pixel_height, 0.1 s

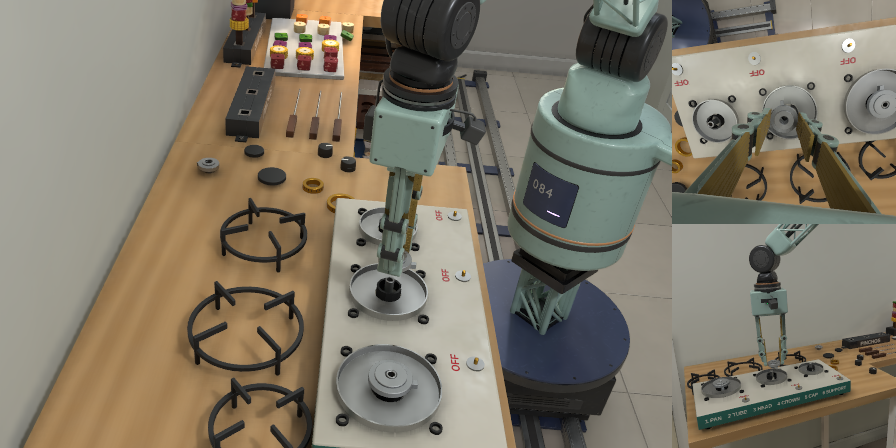R 127 605 785, 1 100 2, -31 2 -95, 46. Base. Camera 743, 4 59 81, 100 -7 0

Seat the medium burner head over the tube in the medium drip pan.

R393256129498500501494 B500500500
